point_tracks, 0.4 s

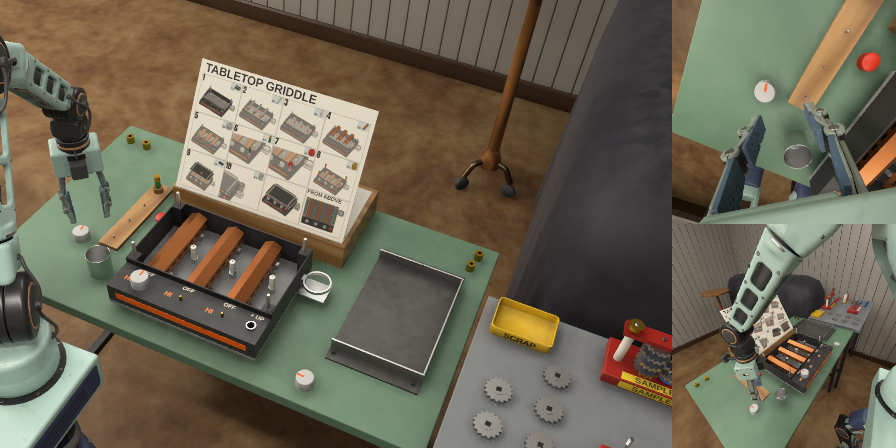R -537 -30 1598, -7 72 69, 94 -19 29, 58. Base. Camera 1241, 8 -71 -70
0: (78.0, 166.3, 1.515)
1: (68.8, 212.4, 1.586)
2: (105.9, 205.7, 1.609)
base: (0.000, 0.000, 0.000)

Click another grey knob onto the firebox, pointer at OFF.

0: (65.9, 170.3, 1.542)
1: (57.3, 215.9, 1.612)
2: (93.6, 207.8, 1.639)
